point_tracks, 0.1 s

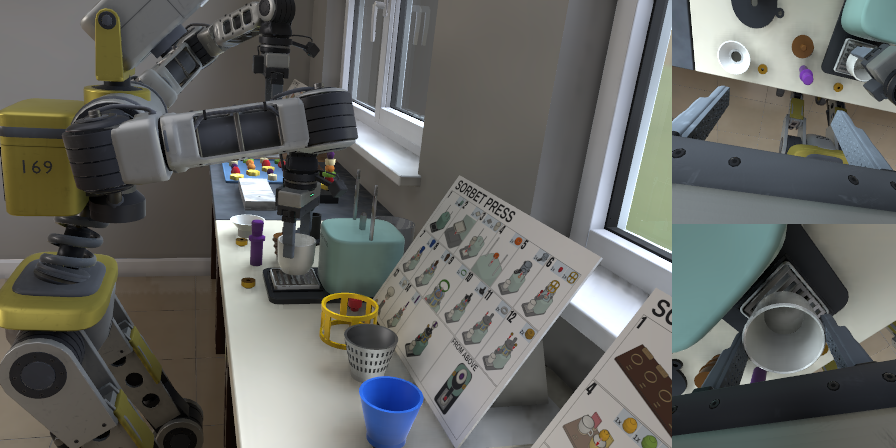R -78 42 1200, -8 95 30, -31 27 -91, 75. L -137 -244 1304, -7 95 29, 21 30 -93, 110. Base. Camera 497, 8 -95 -30
0: (299.4, 185.4, 1.164)
1: (304.4, 237.1, 1.244)
2: (286.8, 251.4, 1.157)
10: (274.0, 52.1, 1.269)
11: (275.1, 113.9, 1.244)
12: (268.2, 106.0, 1.365)
base: (0.000, 0.000, 0.000)

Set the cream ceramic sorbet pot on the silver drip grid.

0: (299.1, 189.8, 1.166)
1: (303.4, 241.8, 1.242)
2: (287.2, 255.1, 1.162)
10: (274.0, 52.1, 1.269)
11: (275.1, 113.9, 1.244)
12: (268.2, 106.1, 1.365)
